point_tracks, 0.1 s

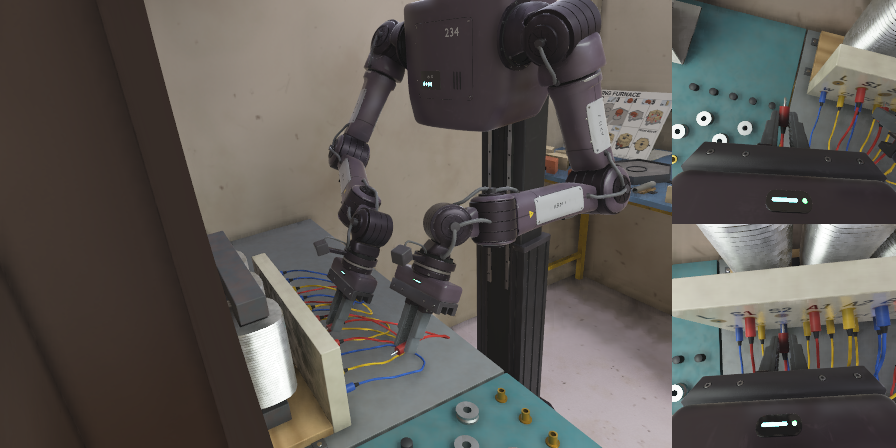R -2 199 908, -34 93 16, -42 -30 85, 13. L 117 198 751, -30 95 9, -55 -25 79, 13. Base. Camera 1485, -12 -92 -38
0: (354.8, 267.5, 0.889)
1: (337.4, 325.8, 0.894)
2: (330.5, 317.6, 0.923)
10: (428.7, 274.0, 0.740)
11: (398.8, 337.0, 0.764)
12: (412.4, 346.3, 0.737)
base: (0.000, 0.000, 0.000)

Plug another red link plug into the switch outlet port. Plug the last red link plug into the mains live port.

0: (354.8, 267.9, 0.890)
1: (336.1, 324.5, 0.900)
2: (331.8, 319.5, 0.918)
10: (428.4, 274.5, 0.738)
11: (400.9, 339.2, 0.758)
12: (409.2, 344.9, 0.742)
